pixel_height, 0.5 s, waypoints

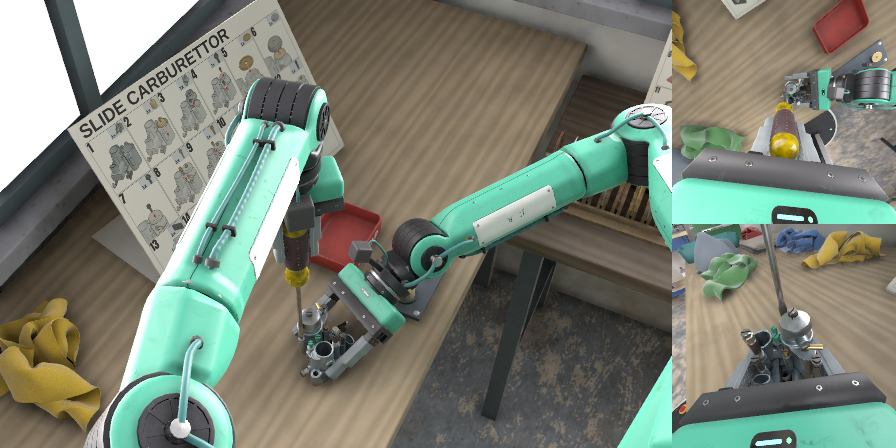R -33 1033 647, -72 46 -52, -58 1 82, 75. L -55 796 643, 1 100 -4, 96 0 27, 31. Base. Camera 1053, -1 76 65, 100 1 0

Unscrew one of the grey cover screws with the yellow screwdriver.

R317348020501500500490 L294243265500579500469 B500500500
